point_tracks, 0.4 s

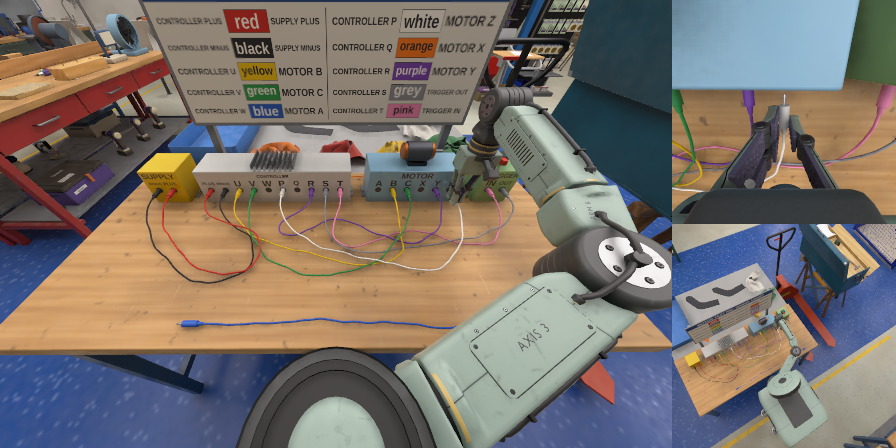R 348 -79 645, 0 67 74, 100 -1 1, 12. Base. Head 0 46. Camera 476, 0 -69 -72
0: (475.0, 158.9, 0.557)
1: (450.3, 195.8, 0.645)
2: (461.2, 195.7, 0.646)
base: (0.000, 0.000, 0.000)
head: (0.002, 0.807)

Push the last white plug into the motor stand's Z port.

0: (472.8, 155.7, 0.568)
1: (450.8, 192.4, 0.657)
2: (457.6, 192.3, 0.657)
head: (0.005, 0.805)
